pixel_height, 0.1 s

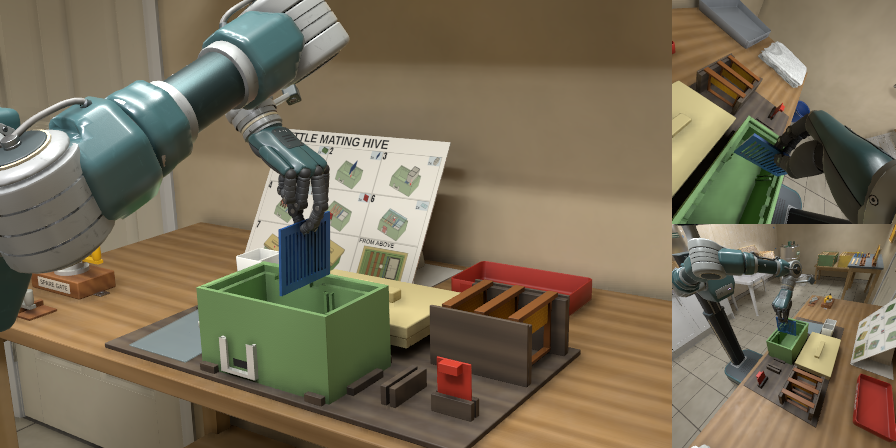R -57 318 1232, 0 100 -1, 80 0 -61, 0, tips 15 39 124, 24 53 126, 6 54 126, -10 43 56, -22 42 51. Base. Camera 553, -1 25 97, 100 4 0

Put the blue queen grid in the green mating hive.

R303226228500500500501t501511496i498494497m500494497r500499500l501500500 B500500500
